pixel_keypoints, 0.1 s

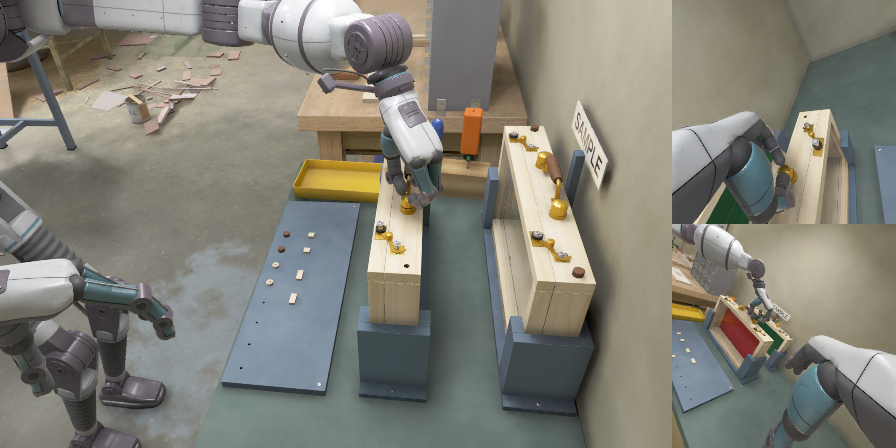R -253 134 563, 33 67 67, 88 -48 4, 119, tips 21 -14 152, 30 130 154, 6 130 155. L 122 -43 872, 7 78 63, -52 -51 69, 4, tips 24 -40 134, 27 -75 136, 9 -54 92. Base. Camera 783, -6 -78 -62

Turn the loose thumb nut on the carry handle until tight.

R184586500t500500500 L575363499569455496576461502t499498501i500500500m500500500 B500500500
